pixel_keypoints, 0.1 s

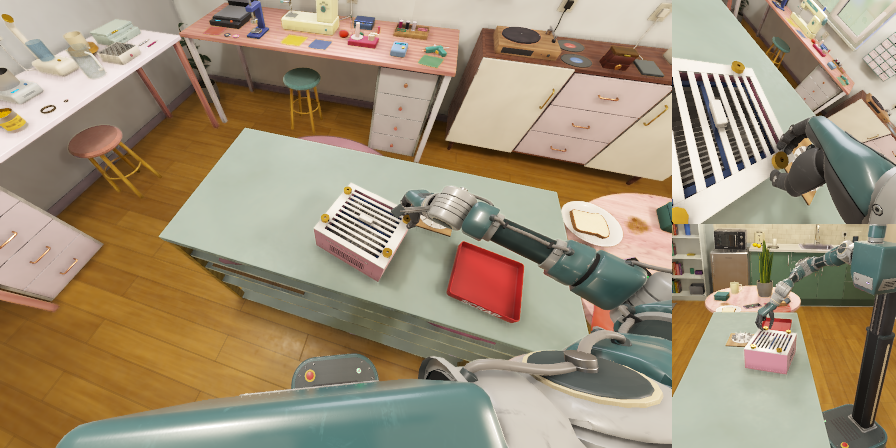R 211 -17 710, -1 53 85, -8 -85 52, 32, tips 15 23 125, 24 70 126, 6 70 125, -9 40 66, -22 39 60. Base. Head -5 58. Camera 729, 0 -53 -85

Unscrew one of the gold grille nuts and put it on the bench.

R582451500568500502572479499t500499500i500500500m500500500r500500500l500500500 B500500500 E501499
